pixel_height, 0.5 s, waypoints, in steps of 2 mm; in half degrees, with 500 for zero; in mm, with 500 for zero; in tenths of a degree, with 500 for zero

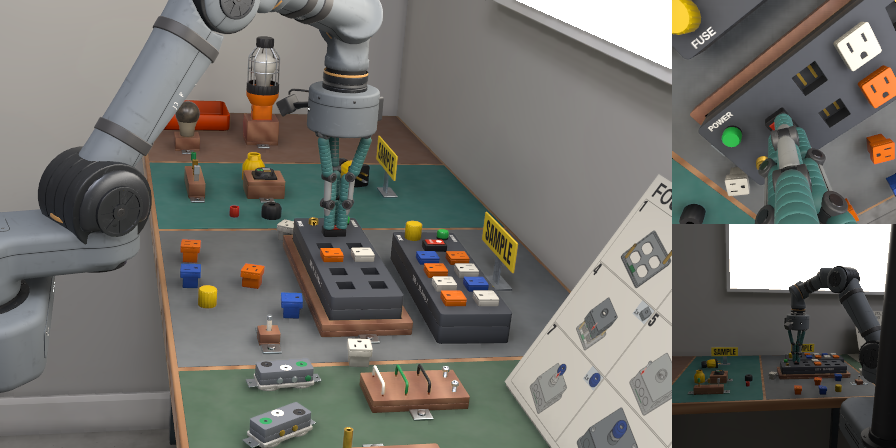R 37 531 1462, 0 100 0, 29 0 -96, 7. Base. Camera 1425, 3 34 94, 100 -7 0

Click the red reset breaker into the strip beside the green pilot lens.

R330210452500499500540 B500500500
